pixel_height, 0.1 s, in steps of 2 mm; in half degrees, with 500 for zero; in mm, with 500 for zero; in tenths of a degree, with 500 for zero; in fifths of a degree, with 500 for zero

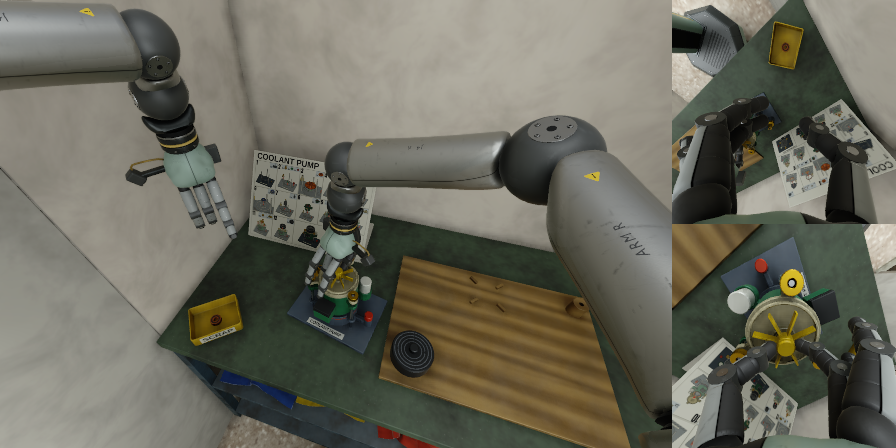R 8 598 435, -6 100 -4, -74 -7 -67, 18, tips 0 -16 144, 23 78 145, 0 19 147, -23 78 145. L -259 409 445, 0 100 0, -51 0 86, 35, tips 0 27 145, 23 -26 146, 0 -26 146, -23 -103 129. Base. Head -1 45. Camera 1634, 0 71 70, 100 0 0

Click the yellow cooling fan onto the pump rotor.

R338268518500500500504t500497500i500502499m500503499r500502499 L207209613500500500500t500500500i500500500m500500500r500500500 B500500500
